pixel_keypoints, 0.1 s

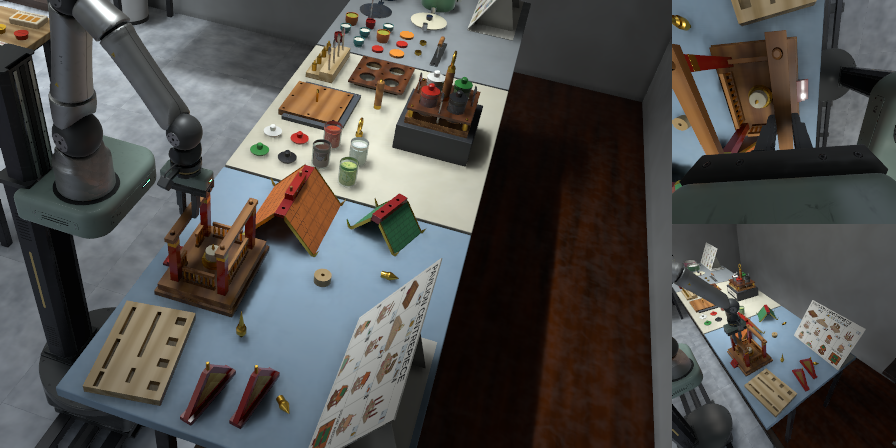R -344 -32 1647, -9 74 67, -95 -26 15, 21. Base. Camera 2149, 10 -74 -66

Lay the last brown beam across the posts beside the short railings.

R351420501357482502350478500 B500500500
